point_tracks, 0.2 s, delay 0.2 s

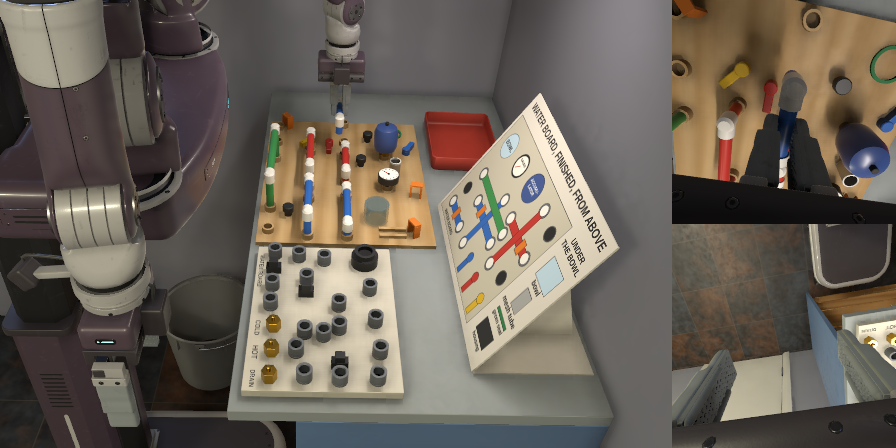R -214 160 711, -4 77 63, -2 -63 77, 94. L 8 -250 1436, -3 77 64, 100 2 3, 14. Base. Camera 828, 4 -77 -63
0: (114.7, 293.2, 0.635)
1: (121.6, 419.0, 0.666)
2: (144.6, 332.3, 0.755)
10: (340.8, 54.9, 1.359)
11: (346.4, 107.0, 1.436)
12: (330.8, 106.6, 1.435)
base: (0.000, 0.000, 0.000)

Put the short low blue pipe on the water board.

0: (114.6, 293.8, 0.634)
1: (121.7, 419.6, 0.666)
2: (144.7, 332.7, 0.754)
10: (325.8, 69.4, 1.257)
11: (328.8, 125.0, 1.333)
12: (318.7, 124.6, 1.332)
